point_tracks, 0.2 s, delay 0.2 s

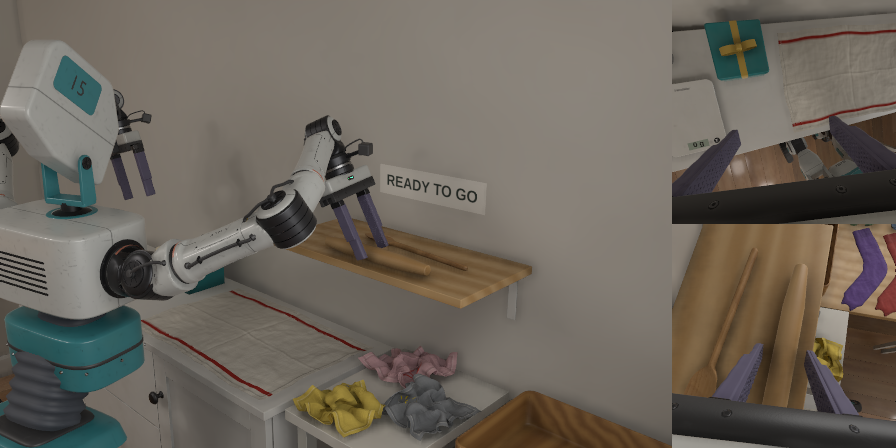R 73 50 1468, 39 92 6, -66 32 -68, 60. L -547 -85 1944, 25 96 16, 65 -5 -76, 128. Base. Camera 839, -1 -96 -29
0: (348.0, 194.0, 1.461)
1: (381.8, 240.5, 1.496)
2: (357.9, 253.6, 1.441)
10: (124.8, 150.1, 1.925)
11: (149.7, 190.0, 1.888)
12: (126.2, 194.3, 2.000)
base: (0.000, 0.000, 0.000)

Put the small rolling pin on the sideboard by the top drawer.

0: (349.6, 199.9, 1.463)
1: (384.0, 245.8, 1.496)
2: (360.2, 259.3, 1.442)
10: (124.8, 150.0, 1.925)
11: (149.8, 189.9, 1.888)
12: (126.3, 194.2, 2.000)
